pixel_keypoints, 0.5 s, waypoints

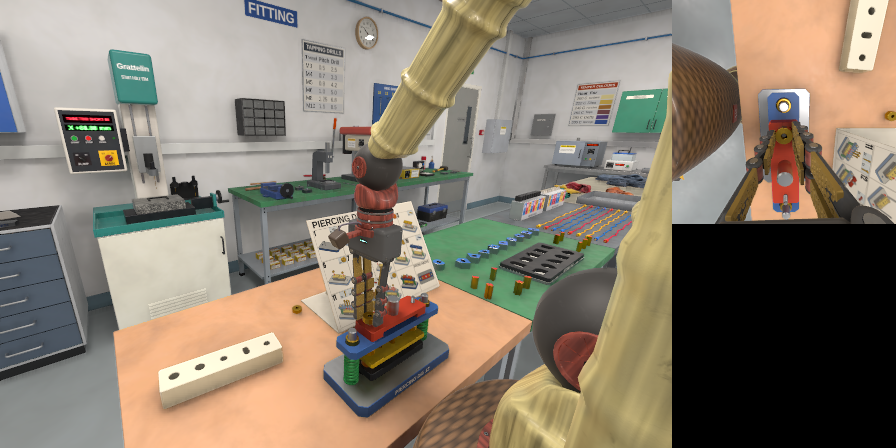R 67 169 585, -1 96 29, -62 -23 75, 26. Base. Camera 496, 1 -96 -29

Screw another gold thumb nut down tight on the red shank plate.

R536543498531633512535625484 B501500500
